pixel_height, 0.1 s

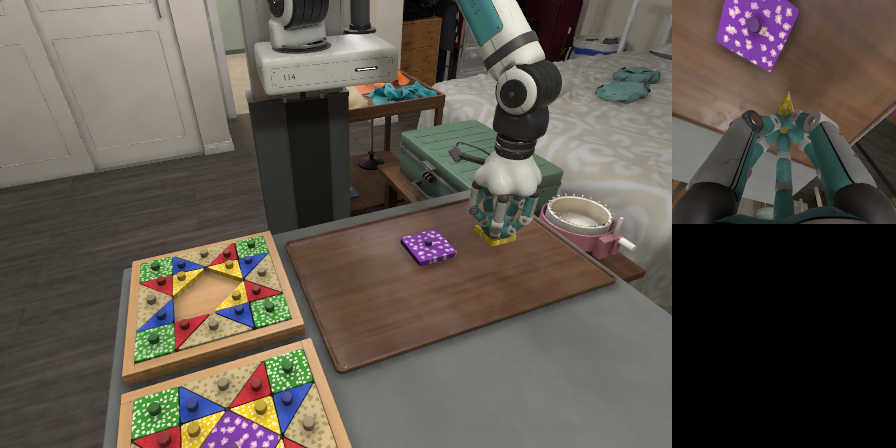R 274 447 607, 0 100 0, 100 0 -9, 9, tips 0 -12 147, 12 -4 147, 7 10 147, -8 11 147, -12 -4 147. Base. Camera 537, -2 58 82, 100 4 0

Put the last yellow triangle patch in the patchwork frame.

R461232090500501500491t500505497i492503496m495493495r505494496l508503495 B500500500
